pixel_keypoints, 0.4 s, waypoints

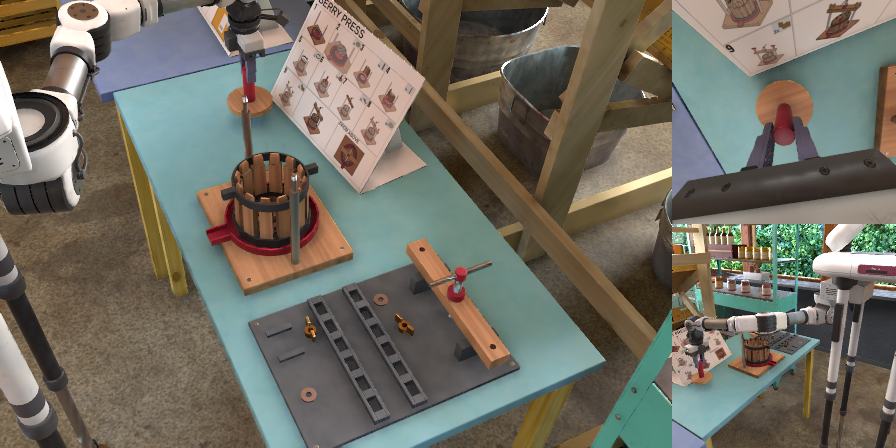R -200 -345 1709, -2 68 73, 43 67 -61, 26. Base. Camera 1135, 3 -69 -73

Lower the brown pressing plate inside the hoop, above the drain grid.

R420187441421257440425264449
